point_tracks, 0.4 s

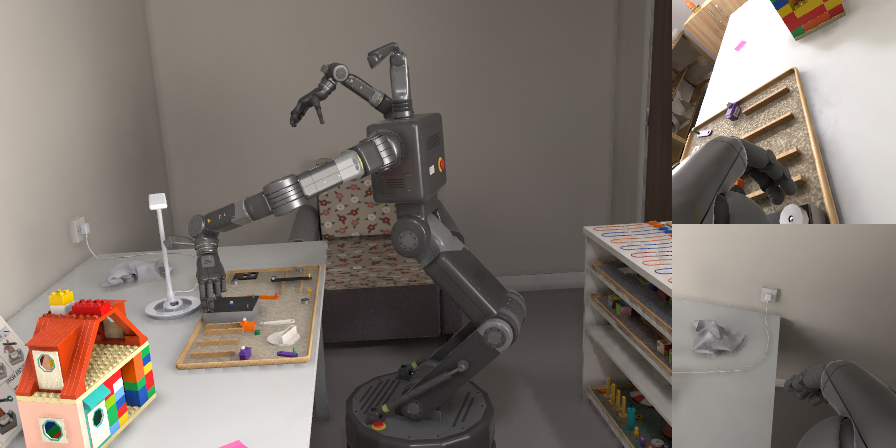R -108 -384 2458, -5 99 -16, -95 0 30, 96, tips 15 -12 123, 21 106 124, 4 106 125, -13 107 122, -28 104 102. L -358 225 1829, 6 97 24, -24 -22 94, 30, tips 15 -24 125, 24 -69 125, 7 -69 125, -10 -40 66, -21 -39 59. Base. Camera 696, -7 -97 -24
0: (308.1, 90.3, 2.477)
1: (320.8, 120.1, 2.441)
2: (291.7, 121.4, 2.475)
3: (0.015, -0.012, 0.123)
4: (0.021, 0.106, 0.124)
5: (0.004, 0.106, 0.125)
6: (-0.013, 0.107, 0.122)
7: (-0.028, 0.104, 0.102)
10: (202.3, 262.5, 1.800)
11: (206.4, 300.5, 1.853)
12: (207.4, 306.6, 1.806)
13: (0.015, -0.024, 0.125)
14: (0.024, -0.069, 0.125)
15: (0.007, -0.069, 0.125)
16: (-0.010, -0.040, 0.066)
17: (-0.021, -0.039, 0.059)
base: (0.000, 0.000, 0.000)

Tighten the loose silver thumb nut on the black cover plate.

0: (308.2, 90.3, 2.478)
1: (320.8, 120.1, 2.441)
2: (291.7, 121.4, 2.475)
10: (202.2, 262.7, 1.800)
11: (207.6, 301.0, 1.849)
12: (206.3, 306.3, 1.809)
13: (0.015, -0.025, 0.125)
14: (0.024, -0.061, 0.125)
15: (0.007, -0.061, 0.125)
17: (-0.021, -0.039, 0.060)
